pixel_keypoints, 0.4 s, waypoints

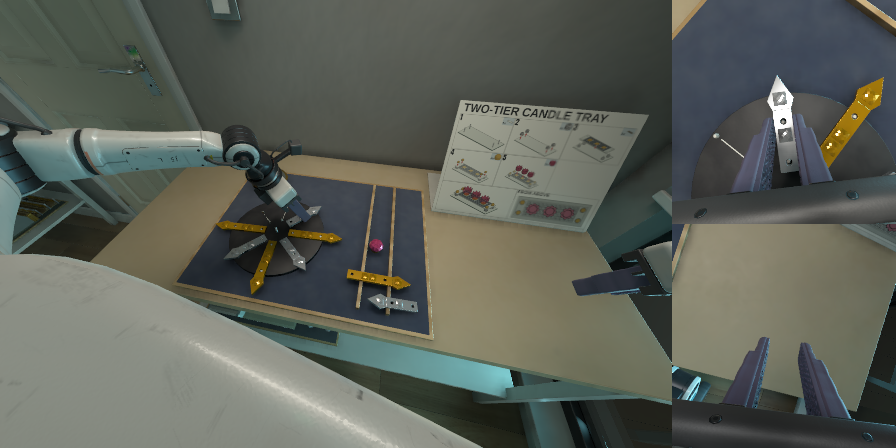R 412 97 348, 16 39 91, 99 -8 -14, 35. L -94 -30 627, 30 42 86, 59 62 -51, 21. Base. Head 23 50. Camera 508, 0 -64 -77

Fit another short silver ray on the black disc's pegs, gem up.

R859569500 L445452513468490516463481506 B500500500 E498500
